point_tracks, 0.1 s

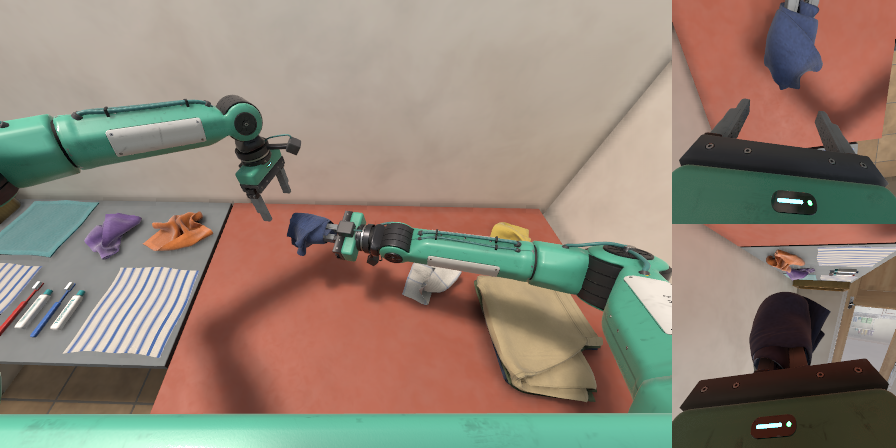R -54 18 682, -92 -12 37, -28 86 -42, 12. L -143 -53 648, 19 69 70, -33 71 -62, 90. Base. Head 0 48. Camera 1571, 0 -67 -75
0: (358.7, 236.4, 0.638)
1: (315.5, 224.4, 0.689)
2: (311.5, 235.5, 0.676)
10: (256.2, 157.8, 0.565)
11: (264.3, 216.7, 0.614)
12: (285.7, 186.5, 0.683)
base: (0.000, 0.000, 0.000)
head: (-0.001, 0.839)

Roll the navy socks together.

0: (358.8, 236.5, 0.638)
1: (315.5, 224.2, 0.689)
2: (311.6, 235.8, 0.676)
10: (256.4, 157.7, 0.565)
11: (264.3, 216.7, 0.614)
12: (285.8, 186.5, 0.683)
base: (0.000, 0.000, 0.001)
head: (-0.003, 0.839)
